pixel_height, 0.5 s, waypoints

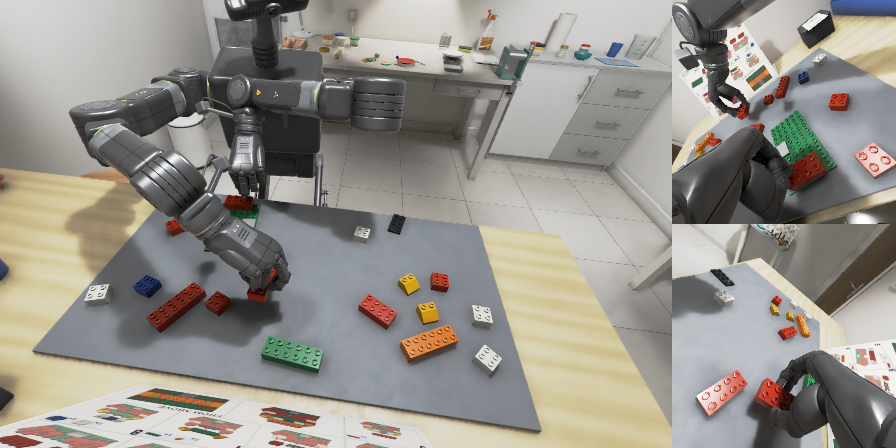R -106 452 342, 0 100 0, 98 0 -21, 27, tips 15 25 124, 23 66 125, 7 67 125, -10 43 56, -22 41 51. L -194 465 604, 0 100 0, -2 0 100, 0, tips 21 -44 81, 18 -48 125, 6 -44 75, -10 -40 66, -22 -39 60. Base. Camera 525, 4 68 74, 100 -5 0

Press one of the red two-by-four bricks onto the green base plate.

R262278073500498500485t501513497i499494498m499493497r500500500l500500500 L245197046500501499500t500500500i500500500m500500500r500500500l500500500 B500500500
